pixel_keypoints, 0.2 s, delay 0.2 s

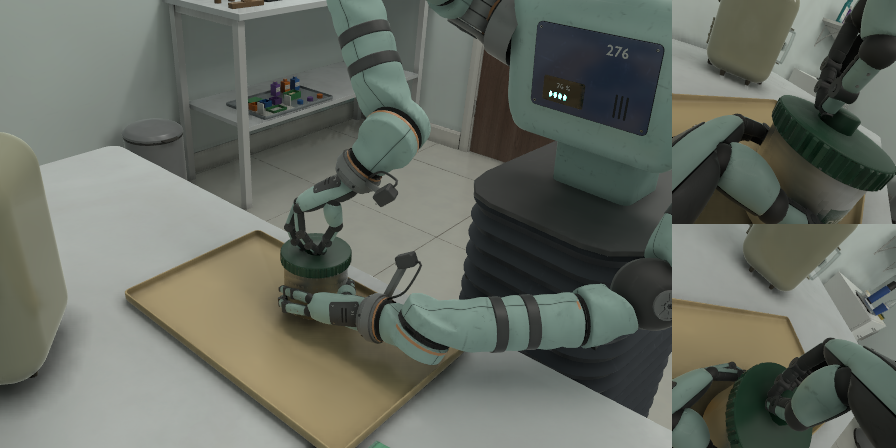R -28 33 884, -3 87 49, -99 -10 13, 5, tips 13 33 103, 17 39 101, 3 61 107. L -29 96 925, -27 -19 94, 96 -12 25, 81, tips 14 12 103, 18 -88 104, 4 -87 105. Base. Camera 573, 3 -87 -49

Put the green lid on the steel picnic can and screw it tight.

R481420503491536503469533504t500496499i499506501m500505499 L501637498509590497449604499t499461501i498527503m500517500 B500500500
